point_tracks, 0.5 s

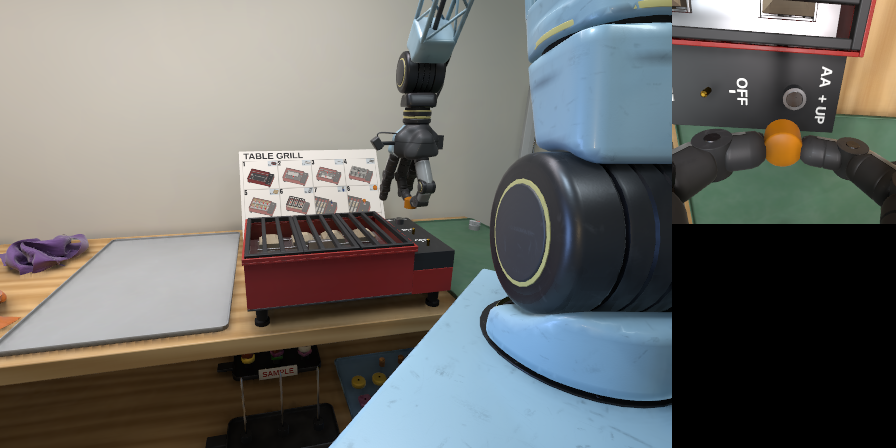R 173 -49 820, 0 95 31, -23 -31 92, 21, tips 0 -24 157, 30 99 175, 0 20 160, -30 99 175. Base. Camera 372, 0 -95 -30
0: (413.6, 149.1, 0.782)
1: (413.8, 204.1, 0.800)
2: (406.2, 199.6, 0.839)
3: (0.000, -0.024, 0.157)
4: (0.030, 0.099, 0.175)
5: (0.000, 0.020, 0.160)
6: (-0.030, 0.099, 0.175)
base: (0.000, 0.000, 0.000)

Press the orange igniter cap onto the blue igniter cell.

0: (402.5, 156.8, 0.791)
1: (401.1, 210.1, 0.817)
2: (396.8, 207.0, 0.842)
3: (0.000, -0.002, 0.144)
5: (0.000, -0.015, 0.135)
